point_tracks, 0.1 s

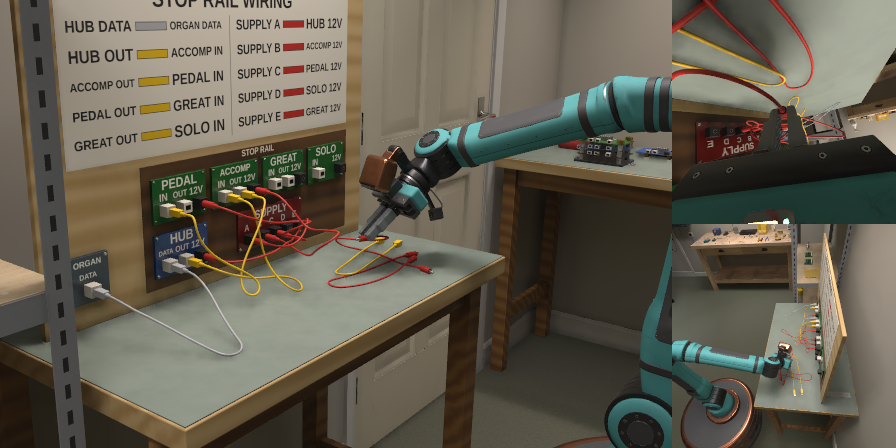R 65 17 1548, -66 72 -22, 52 23 -82, 11. Base. Camera 1374, 1 -96 -27
0: (406.3, 188.9, 1.574)
1: (363.5, 230.0, 1.561)
2: (372.0, 233.6, 1.536)
base: (0.000, 0.000, 0.000)

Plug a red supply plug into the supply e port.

0: (402.2, 188.8, 1.563)
1: (356.5, 227.6, 1.567)
2: (359.7, 230.3, 1.548)
